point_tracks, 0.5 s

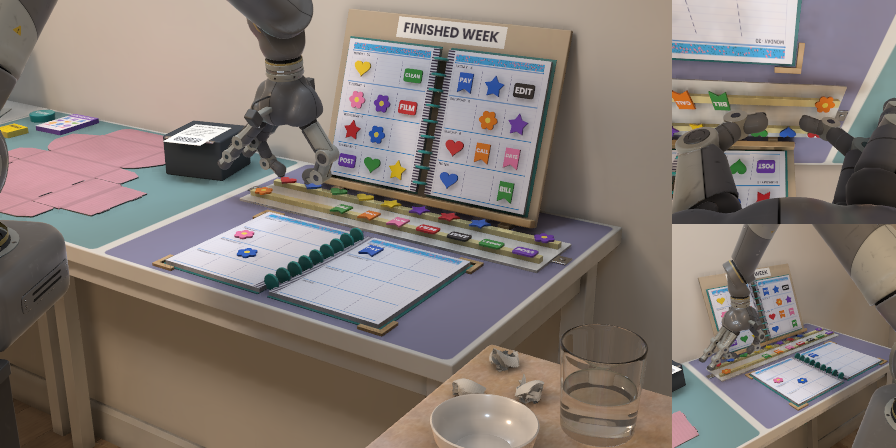R -68 -77 1681, 6 89 46, -81 -22 54, 38, tips 0 -32 158, 30 125 157, 0 29 160, -30 124 158. Base. Camera 589, -2 -93 -36
0: (287.3, 107.6, 1.626)
1: (307.6, 179.6, 1.665)
2: (279.7, 172.5, 1.697)
3: (0.000, -0.032, 0.158)
4: (0.030, 0.125, 0.157)
5: (0.000, 0.029, 0.160)
6: (-0.030, 0.124, 0.158)
base: (0.000, 0.000, 0.000)

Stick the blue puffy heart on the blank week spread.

0: (303.0, 110.4, 1.687)
1: (324.4, 178.9, 1.727)
2: (297.0, 172.7, 1.759)
4: (0.030, 0.126, 0.156)
5: (0.000, 0.030, 0.160)
6: (-0.030, 0.125, 0.157)
